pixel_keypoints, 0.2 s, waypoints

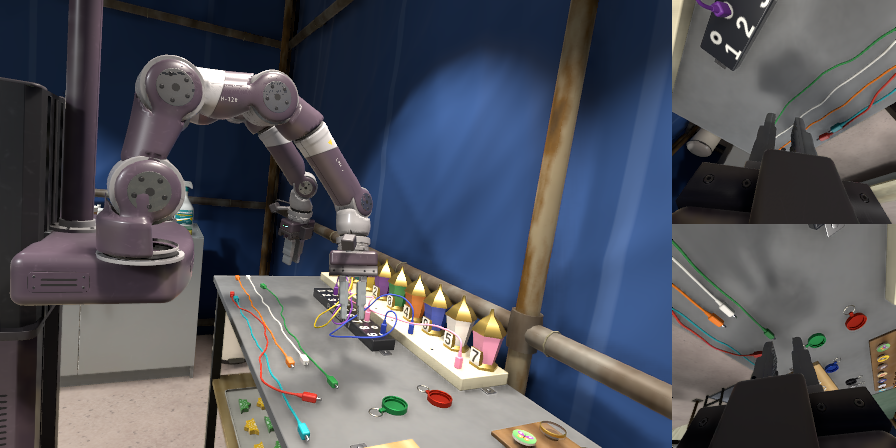R 32 178 813, -2 98 -18, 100 3 5, 22. L -131 101 1189, -20 94 29, -62 10 -78, 22. Base. Camera 1223, 12 -99 -12

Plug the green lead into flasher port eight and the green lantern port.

R503565511495654485515652492 L457511513439562528451558525 B500500500
